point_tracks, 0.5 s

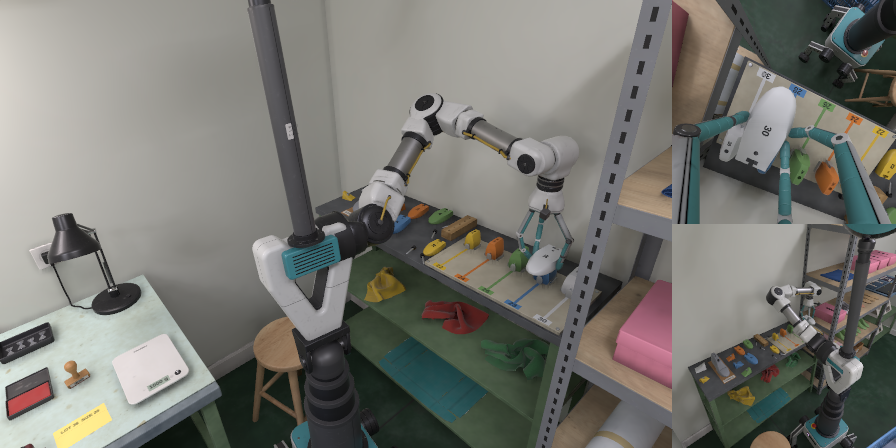R 544 85 1142, 7 86 50, -56 -38 74, 47, tips 0 -65 200, 10 8 200, -11 8 200. Base. Camera 813, -9 -87 -49
0: (542.3, 215.6, 1.083)
1: (546.2, 259.5, 1.118)
2: (523.7, 248.8, 1.167)
3: (0.000, -0.065, 0.200)
4: (0.010, 0.008, 0.200)
5: (-0.011, 0.008, 0.200)
base: (0.000, 0.000, 0.000)

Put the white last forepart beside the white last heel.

0: (558.6, 244.8, 1.077)
1: (559.8, 286.8, 1.116)
2: (541.6, 277.6, 1.155)
3: (0.000, -0.047, 0.200)
4: (0.004, -0.001, 0.197)
5: (-0.003, -0.004, 0.195)
